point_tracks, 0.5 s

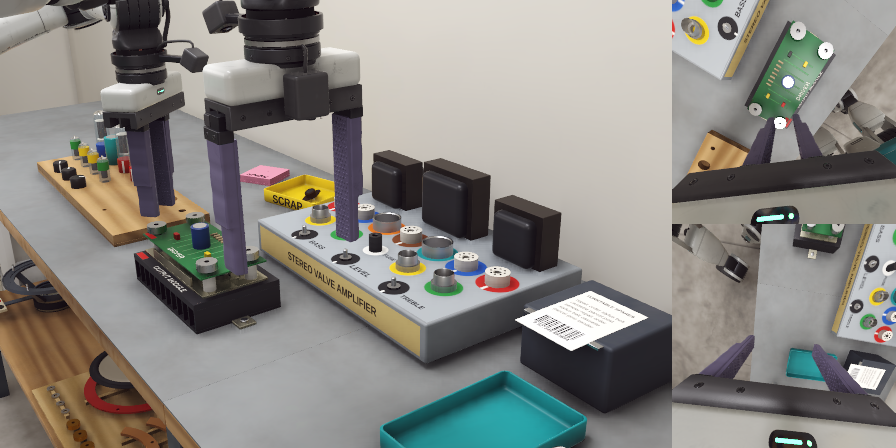R -38 16 706, 3 93 36, 82 -23 52, 108. L -242 -30 1049, 3 93 36, -28 36 -89, 34. Camera 1288, -3 -93 -36
0: (285.2, 111.0, 0.662)
1: (230.2, 258.6, 0.673)
2: (349.8, 224.1, 0.739)
10: (145.7, 113.9, 1.005)
11: (146.7, 207.7, 1.025)
12: (165.9, 194.4, 1.073)

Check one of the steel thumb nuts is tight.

0: (286.1, 111.2, 0.662)
1: (230.9, 258.8, 0.672)
2: (350.5, 224.4, 0.739)
10: (176.4, 124.6, 0.929)
11: (199.1, 223.1, 0.955)
12: (174.6, 213.1, 0.991)
